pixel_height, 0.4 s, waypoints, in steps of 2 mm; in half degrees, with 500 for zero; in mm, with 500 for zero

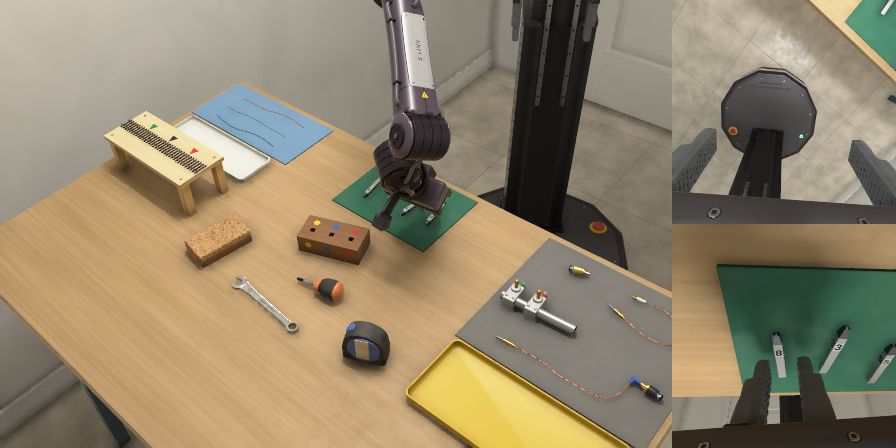R 99 921 995, 29 86 41, -81 0 58, 22. L 325 665 1151, 0 100 0, -99 0 16, 110. Camera 1755, -6 69 72, 100 8 0

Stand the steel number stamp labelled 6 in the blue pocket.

R368175422500499501500 L550032545500500500500
